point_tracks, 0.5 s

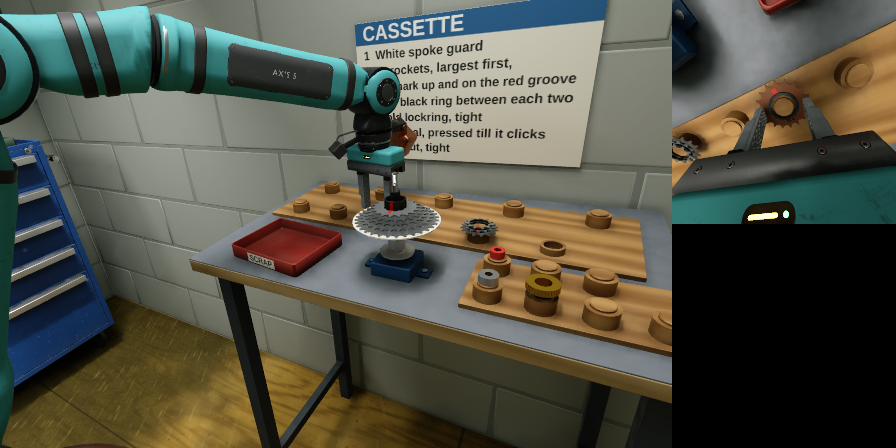R 86 -41 802, 9 91 41, -71 -23 67, 52. Base. Camera 351, -10 -91 -41
0: (373.3, 146.3, 0.753)
1: (390.3, 207.0, 0.778)
2: (363.3, 200.1, 0.826)
base: (0.000, 0.000, 0.000)

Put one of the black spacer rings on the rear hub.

0: (373.2, 149.6, 0.755)
1: (387.1, 209.2, 0.786)
2: (365.9, 203.7, 0.824)
